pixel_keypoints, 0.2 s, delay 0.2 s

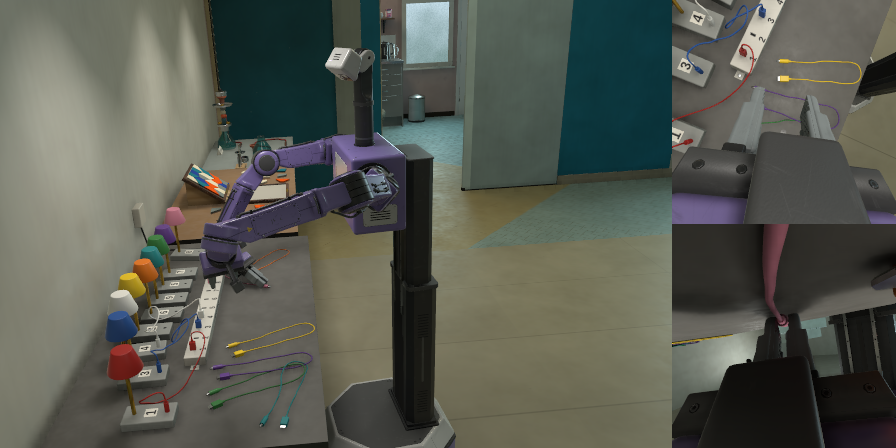R -256 204 2060, 78 62 -12, 40 -34 85, 11. L -281 137 1463, -14 51 85, 94 -21 28, 40. Base. Camera 1757, -4 -93 -36

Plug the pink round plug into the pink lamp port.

R399546497424581499427578495
